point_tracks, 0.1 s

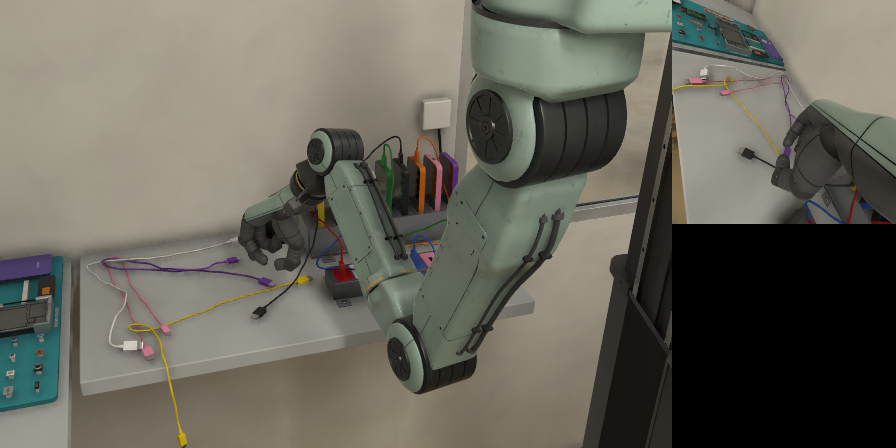R -108 74 1332, 2 90 44, -82 -24 52, 6, tips 22 39 129, 24 74 130, 8 53 90, -14 48 80. Camera 1612, -1 -88 -47
0: (268.0, 202.4, 1.279)
1: (277.9, 268.0, 1.325)
2: (266.2, 264.0, 1.338)
3: (0.022, 0.039, 0.129)
4: (0.024, 0.074, 0.130)
5: (0.008, 0.053, 0.090)
6: (-0.014, 0.048, 0.080)

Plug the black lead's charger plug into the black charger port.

0: (268.2, 218.5, 1.288)
1: (272.9, 285.3, 1.327)
2: (261.0, 281.0, 1.340)
3: (0.022, 0.038, 0.129)
4: (0.024, 0.075, 0.130)
6: (-0.013, 0.048, 0.079)
